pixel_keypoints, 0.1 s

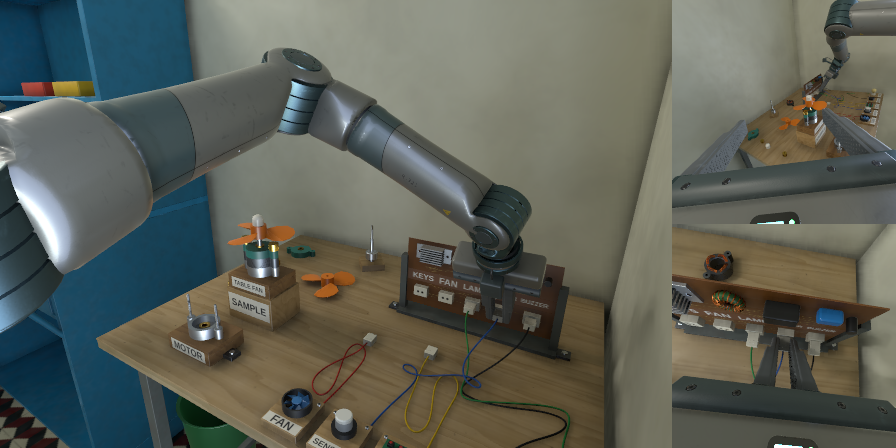R 294 160 722, 30 65 70, 84 16 -51, 17. L -463 -115 815, 97 14 18, 12 35 -93, 128. Base. Camera 463, -1 -94 -33

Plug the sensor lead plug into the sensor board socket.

R660576498645625505676638492 L209399500 B500500500
